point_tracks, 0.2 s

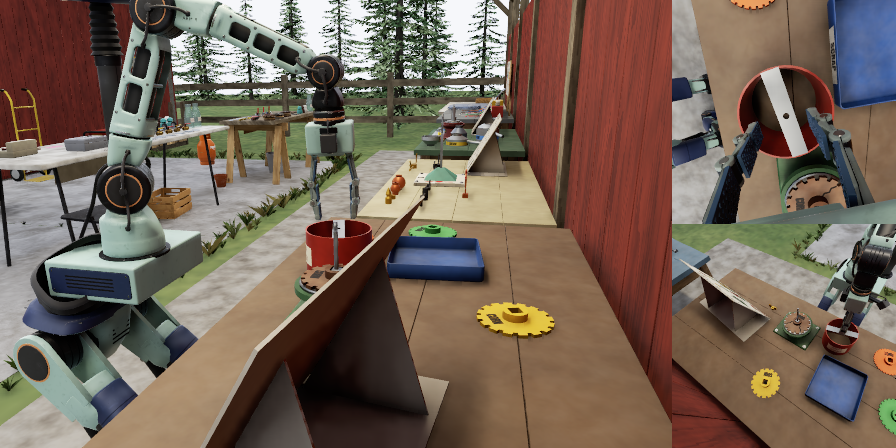R -1 -33 1121, 7 95 30, 99 -4 -10, 63. Base. Camera 417, -2 -96 -27
0: (330.6, 151.6, 1.084)
1: (315.3, 208.5, 1.125)
2: (354.0, 206.9, 1.116)
base: (0.000, 0.000, 0.000)

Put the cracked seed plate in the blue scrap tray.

0: (318.2, 146.4, 1.069)
1: (307.1, 203.4, 1.121)
2: (346.5, 200.9, 1.100)
